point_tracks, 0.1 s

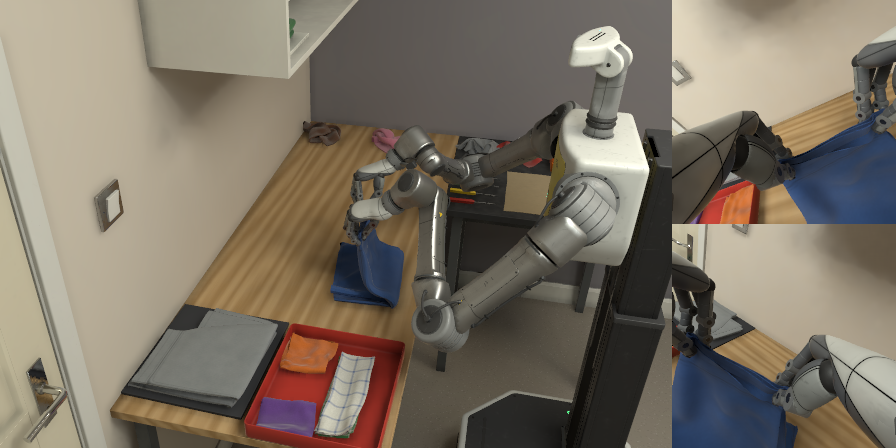R 77 -49 1920, -16 92 36, -98 -18 1, 0, tips 17 39 135, 26 54 136, 7 55 137, -11 52 132. L 62 29 1793, -12 72 69, 98 18 -1, 0, tips 17 -41 135, 26 -56 136, 9 -58 137, -11 -51 132. Base. Camera 1195, 0 -85 -53
0: (370.2, 165.2, 1.876)
1: (366.0, 206.3, 1.920)
2: (359.0, 205.0, 1.920)
3: (0.017, 0.039, 0.135)
4: (0.026, 0.054, 0.136)
5: (0.007, 0.055, 0.137)
6: (-0.011, 0.052, 0.132)
10: (365.6, 200.4, 1.711)
11: (362.4, 234.9, 1.793)
12: (354.9, 233.5, 1.793)
13: (0.017, -0.041, 0.135)
14: (0.026, -0.056, 0.136)
15: (0.009, -0.058, 0.137)
16: (-0.011, -0.051, 0.132)
base: (0.000, 0.000, 0.000)

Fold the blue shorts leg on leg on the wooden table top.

0: (369.1, 165.6, 1.878)
1: (365.1, 206.6, 1.921)
2: (358.1, 205.3, 1.921)
3: (0.023, 0.084, 0.110)
4: (0.018, 0.027, 0.121)
5: (0.005, 0.039, 0.128)
10: (364.4, 200.8, 1.712)
11: (361.4, 235.2, 1.794)
12: (353.9, 233.9, 1.794)
13: (0.024, -0.086, 0.109)
14: (0.018, -0.029, 0.122)
15: (0.005, -0.040, 0.127)
16: (-0.011, -0.052, 0.132)
